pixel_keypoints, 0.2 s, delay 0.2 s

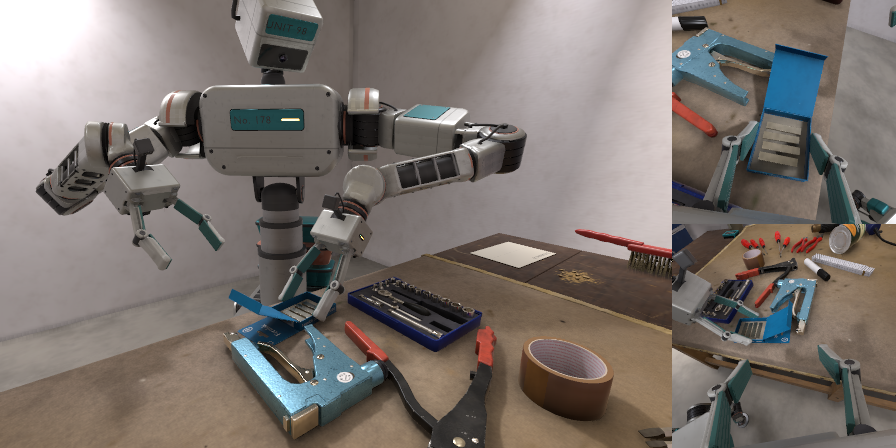R -249 44 585, 66 73 -18, -47 21 -86, 100. L -57 140 612, -46 83 -32, -75 -16 64, 77. Camera 306, 0 -97 -24

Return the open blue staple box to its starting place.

R317463500382524500324552500 L498517494451590491486612496
